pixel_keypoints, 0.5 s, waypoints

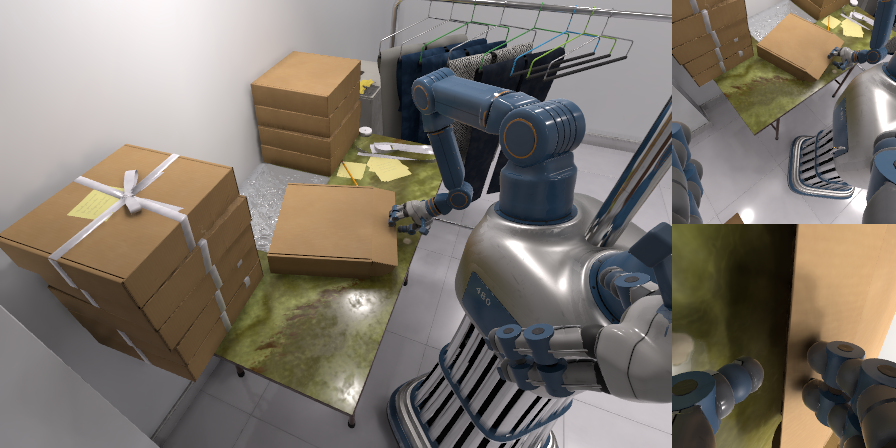R 205 -1 1234, -74 38 55, -66 -58 -48, 27, tips 0 -25 116, 15 24 117, -15 24 117. L 216 86 346, -30 1 95, 86 -43 28, 115, tips 0 72 116, 15 -71 117, -15 -71 117. Camera 931, -2 -72 -70

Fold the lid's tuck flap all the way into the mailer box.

R587484498562513500555501513i500499500m500500499 L884703500
